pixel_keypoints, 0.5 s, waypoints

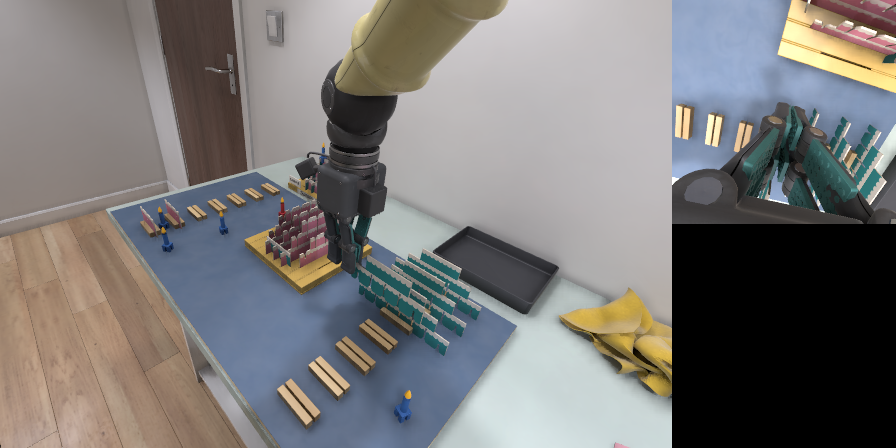R 13 48 501, -6 85 53, 72 -33 61, 1. Camera 1229, 6 -85 -53

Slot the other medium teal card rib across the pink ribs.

R468342578464454572471451565
